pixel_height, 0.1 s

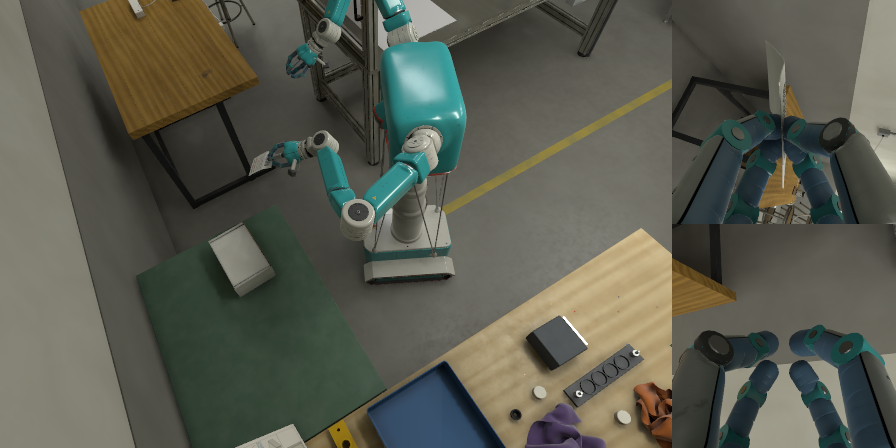R -270 1052 1329, -75 64 -17, -36 -60 -71, 15, tips 0 -14 123, 14 0 123, 0 15 123, -15 0 123. L -317 1063 909, -91 40 14, -39 -64 -66, 0, tips 0 5 123, 6 0 123, 0 -6 123, -6 0 123. Base. Camera 1396, -8 86 51, 100 9 0

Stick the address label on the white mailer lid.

R290071344500500500501t500500500i500500500m500501501r500500500 L271157334t500481486i479498487m501522485r523500483 B561500494
